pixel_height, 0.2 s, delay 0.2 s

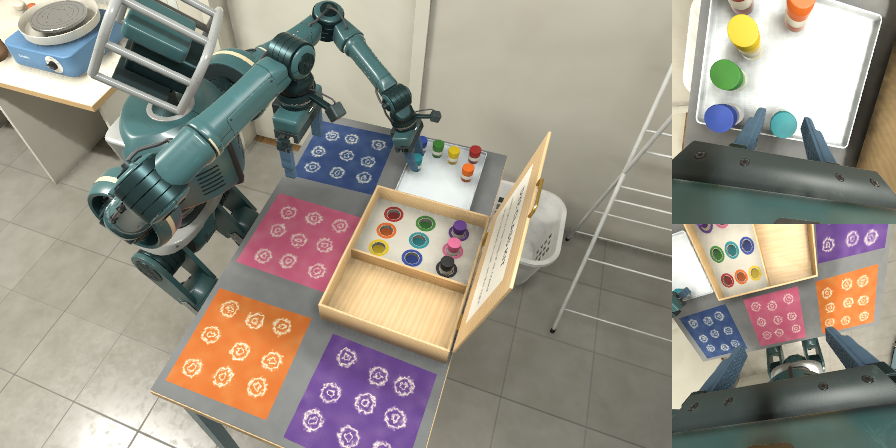R -94 687 708, 0 100 0, -39 0 -92, 110. L 181 1047 1027, 31 94 -13, -39 0 -92, 50. Base. Camera 1091, -4 79 61, 100 5 0

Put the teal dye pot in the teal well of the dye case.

R303149405 L416158043500500500474 B500500500
